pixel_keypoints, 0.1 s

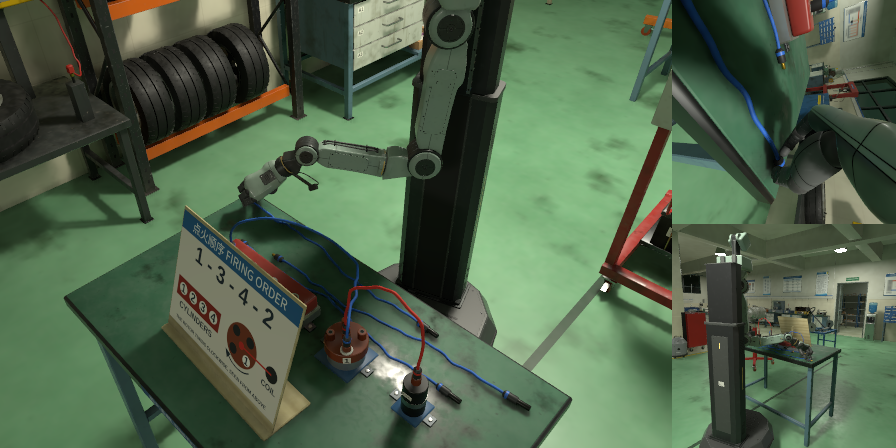R -264 -77 1813, -43 29 85, -73 44 -52, 9, tips 19 37 148, 20 78 150, 8 52 90, -13 48 80. Base. Camera 1920, -1 -77 -64

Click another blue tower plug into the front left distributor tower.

R428444501418461500414465502t500503500i501496500m500500501r500500500 B500500500
